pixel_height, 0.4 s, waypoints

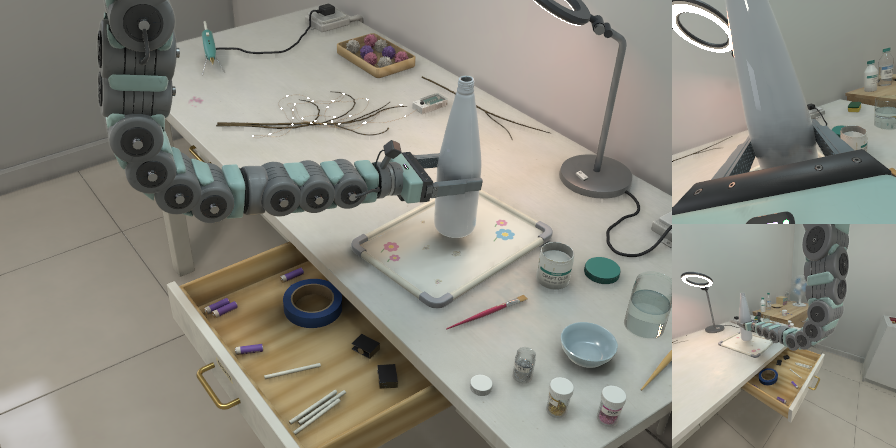R 235 848 1305, 94 12 31, 31 0 -95, 85. Base. Camera 1137, -1 60 80, 100 2 0

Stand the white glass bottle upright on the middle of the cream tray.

R463173283499500501490
